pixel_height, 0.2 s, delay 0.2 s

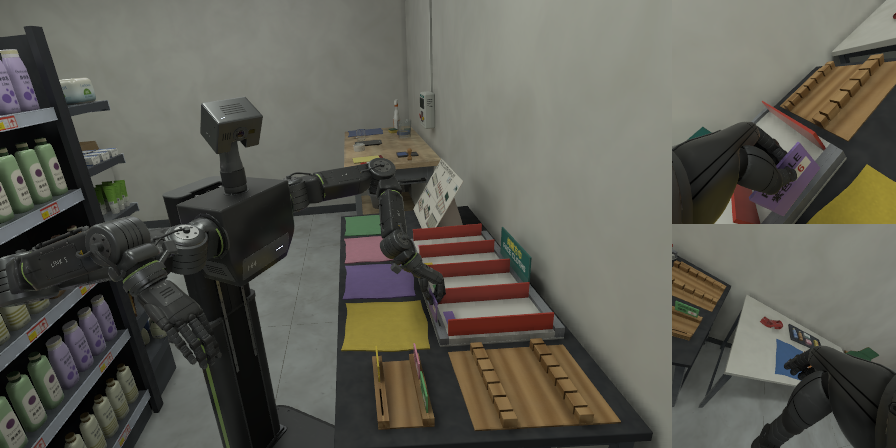R -272 405 556, 0 100 0, 85 0 -52, 81, tips 13 -10 103, 18 89 104, 3 90 105, -11 90 102, -24 88 86. L 219 686 1060, 4 99 -13, -97 7 25, 0, tips 14 -35 104, 17 -47 105, 3 -44 104, -10 -39 102, -23 -43 92. Base. Camera 782, -4 37 93, 100 10 0

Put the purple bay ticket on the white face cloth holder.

R192345377 L436301081500500500500t497473486i500519491m500505497r501505497
